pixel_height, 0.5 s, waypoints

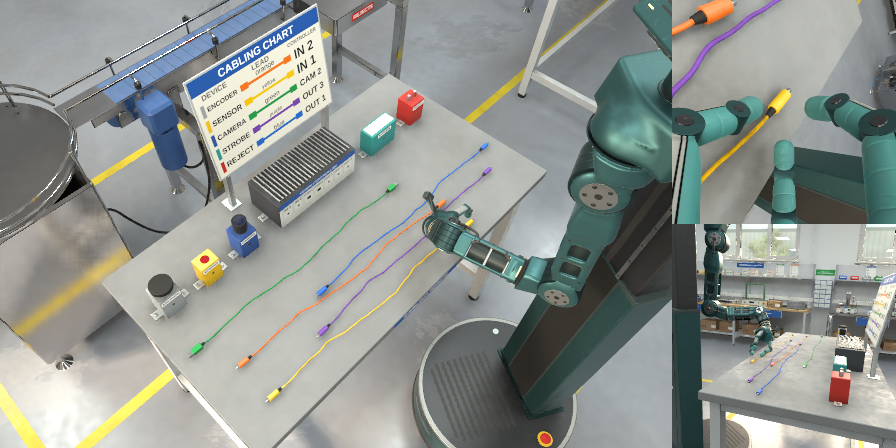R 340 1265 894, 58 60 55, 81 -40 -43, 40, tips 0 -28 153, 24 14 153, -24 14 153. Base. Camera 1311, 0 82 58, 100 0 0

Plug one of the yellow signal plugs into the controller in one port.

R465222023500500500480t500510500i491494500m509494500 B500500500
